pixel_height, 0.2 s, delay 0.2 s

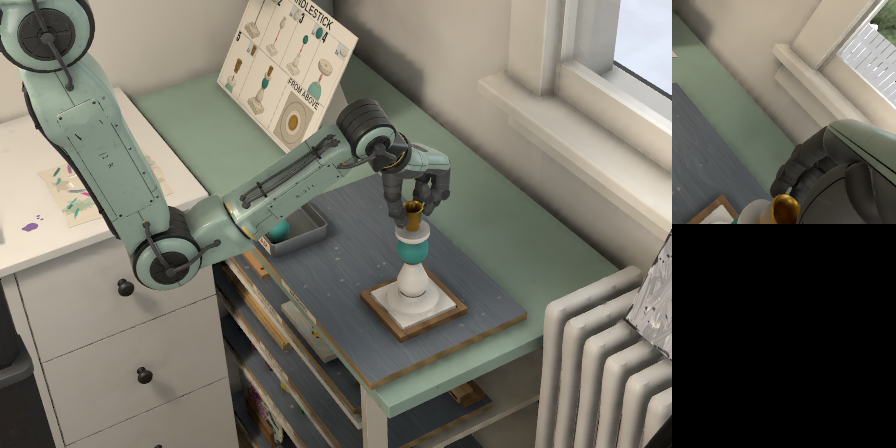R 73 1123 1466, 0 100 0, 69 0 73, 32, tips 19 30 149, 31 82 150, 8 81 149, -13 49 78. Camera 1356, -3 62 79, 100 5 0

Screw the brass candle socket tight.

R411210232500428501501t500500500i500500500m500499500r500499502
